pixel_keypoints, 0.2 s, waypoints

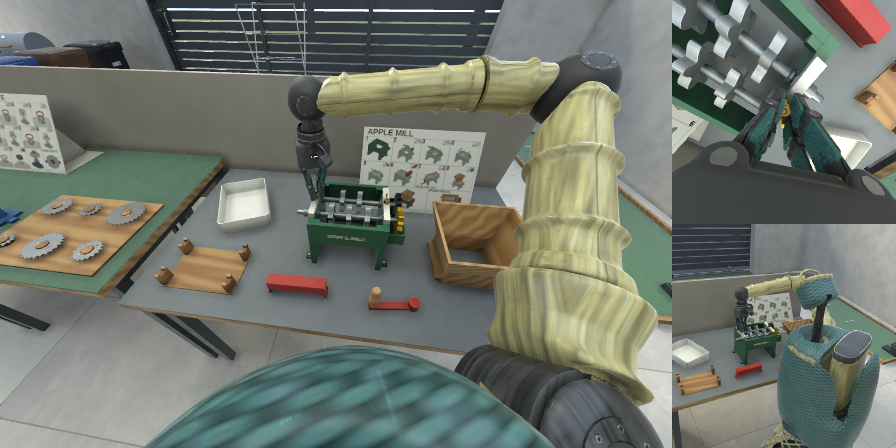R -57 -95 628, 0 70 71, -98 16 -16, 10. Base. Head -19 46. Camera 602, 0 -70 -72

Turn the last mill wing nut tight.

R476389498482449492476447505 B500500500
